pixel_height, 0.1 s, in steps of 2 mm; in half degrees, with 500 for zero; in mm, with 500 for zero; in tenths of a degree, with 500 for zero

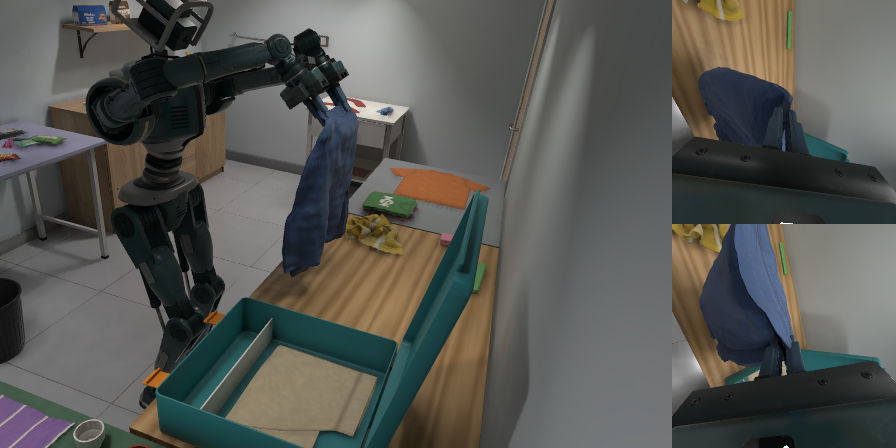R 2 323 1247, 64 76 -1, 73 -62 -28, 7. L 55 325 1391, 58 78 -23, 62 -61 -50, 6. Base. Camera 1646, 4 45 89, 100 -9 0

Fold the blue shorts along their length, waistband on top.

R325118662500500500501 L344108661500500500498 B554500500
